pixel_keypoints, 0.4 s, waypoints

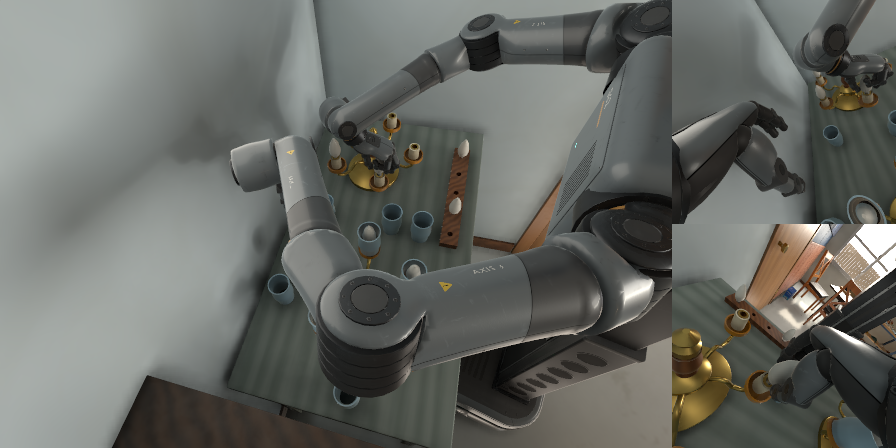R 121 -162 1064, 8 51 86, 98 12 -17, 29, tips 17 23 124, 26 69 125, 6 69 124, -13 40 66. L -113 -84 826, 9 51 86, 19 84 -51, 76, tips 16 0 124, 28 -93 125, 6 -93 125, -13 -40 67. Base. Camera 1018, -8 -51 -86

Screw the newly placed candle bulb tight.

R543367501538407503546416498t501514497i499490498m500493498r500500495 L434385500450465502445418498t500500500i500500500m500501500r500500500 B500500500
